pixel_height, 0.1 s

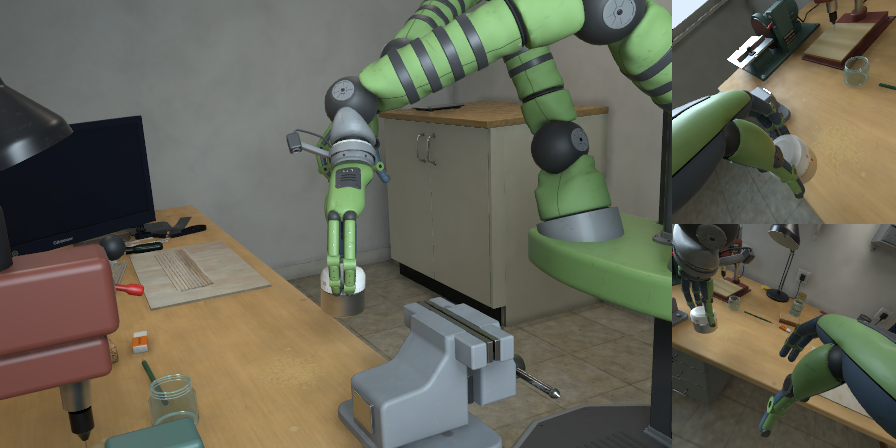R 29 201 1179, -3 96 -27, -88 -15 -44, 88, tips 15 -11 143, 23 92 144, 6 92 144. L -12 290 887, -6 100 5, 1 -5 100, 62, tips 14 -4 146, 23 -80 144, 6 -80 144. Camera 413, -2 24 97, 100 7 0

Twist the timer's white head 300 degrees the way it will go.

R350177213484496503500t500500500i500500500m500500500 L340258148508478506485t502473502i498521495m500512497
